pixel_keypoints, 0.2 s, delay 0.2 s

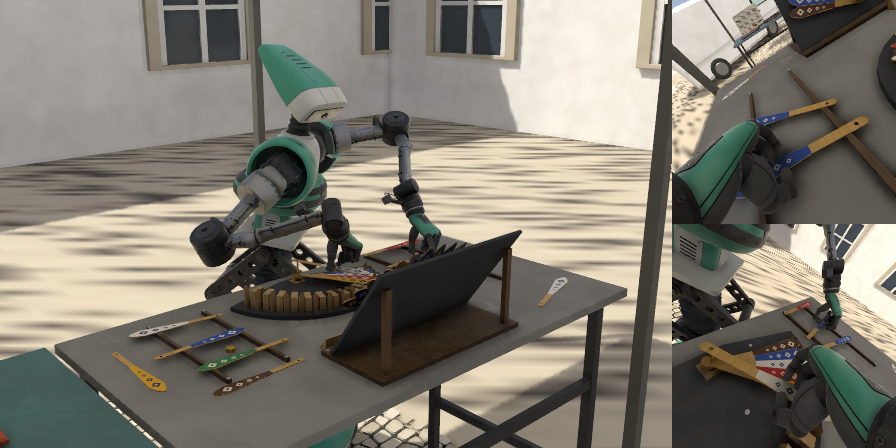R 1 121 2043, -15 91 38, 49 -27 83, 9, tips 18 29 107, 18 63 109, 6 44 68, -10 41 61, -22 40 55. L 255 106 2306, -10 98 16, -66 -19 73, 8, tips 18 -30 107, 18 -62 108, 6 -44 68, -10 -41 61, -22 -40 55. Base. Camera 757, -1 -96 -28

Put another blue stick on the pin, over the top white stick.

R506506501498570502501566499t500501499i501495498r500499500l500500500 L588493500581550499585552502t500498498i500504499m500500500r500500500l500500500 B500500500
